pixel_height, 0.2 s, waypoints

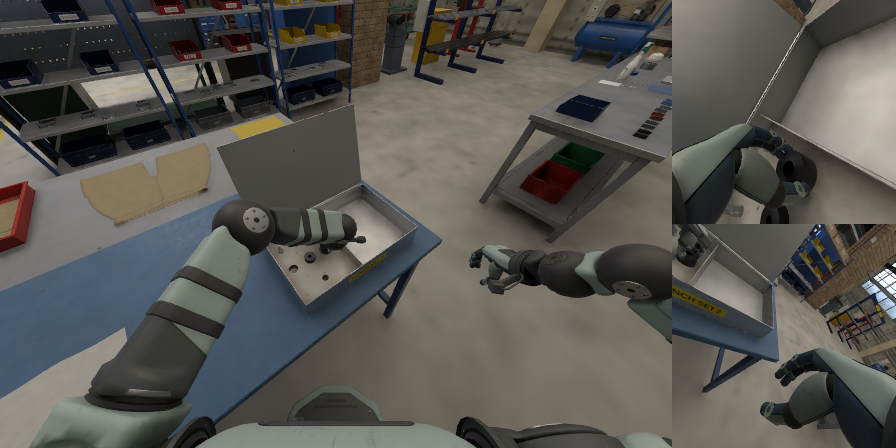R 346 485 267, 0 100 1, 1 -1 100, 31, tips 12 17 105, 20 61 105, 6 61 105, -8 34 55. L -32 629 457, -4 100 4, 34 5 -94, 38, tips 12 -12 104, 20 -62 105, 5 -64 105, -8 -36 47. Base. Head 0 49. Camera 685, 0 75 66, 100 0 0

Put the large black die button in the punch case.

R479272199500500500499t500500500i500500500r500500499 L326244053500500500486t503470491i498515496m500515495r500502502 B500500500 E499498
